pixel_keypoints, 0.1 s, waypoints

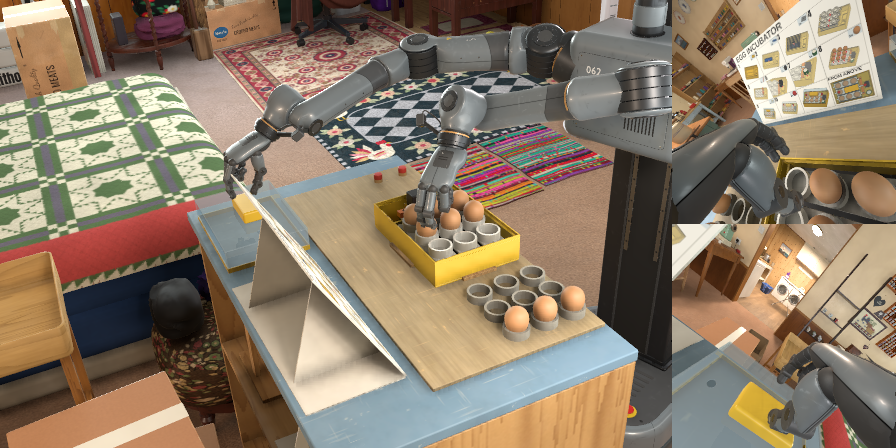R -214 -78 1734, -8 89 45, -92 12 -38, 22, tips 16 20 123, 26 72 125, 6 44 75, -13 40 67. L 201 -23 1538, 10 85 52, 50 -50 71, 53, tips 17 -12 124, 27 -81 125, 6 -82 125, -13 -40 66. Base. Camera 1704, -9 -85 -51

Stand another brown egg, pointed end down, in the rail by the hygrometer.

R407375500413447499399449500t500500500i500500500m500500500r500500500 L623437454630502458615533453t500500500i500501500m500500500r500500500 B500500500
